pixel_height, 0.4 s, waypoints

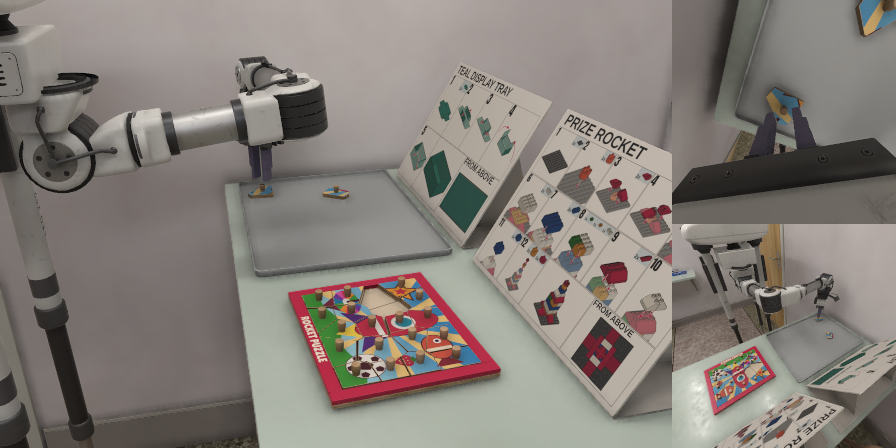R -178 472 1352, 0 100 -1, 77 -1 -64, 24. Base. Camera 526, -1 41 91, 100 2 0

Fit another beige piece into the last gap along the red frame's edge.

R262184027502499500500 B500500500
